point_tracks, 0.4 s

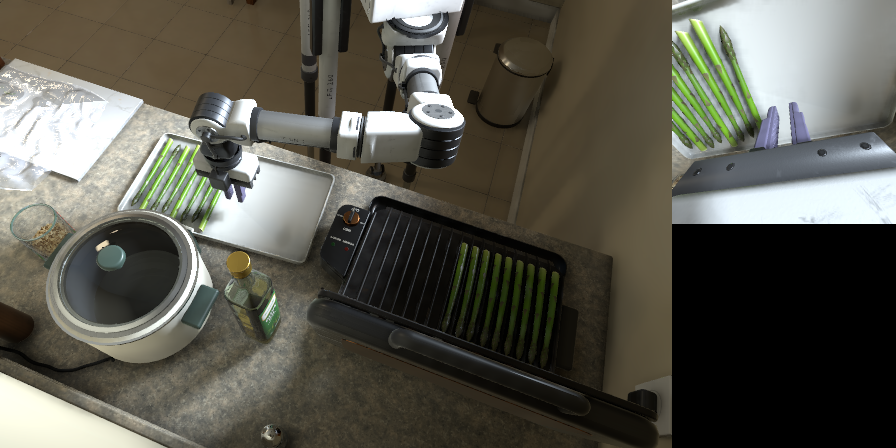R -208 -62 935, -3 50 87, 96 25 -11, 16. Base. Camera 1756, 3 -49 -87
0: (223.7, 156.8, 0.830)
1: (226.0, 190.9, 0.936)
2: (242.4, 195.2, 0.933)
base: (0.000, 0.000, 0.000)

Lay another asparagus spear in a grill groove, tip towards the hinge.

0: (200.7, 151.1, 0.855)
1: (205.2, 185.0, 0.961)
2: (221.1, 189.2, 0.957)
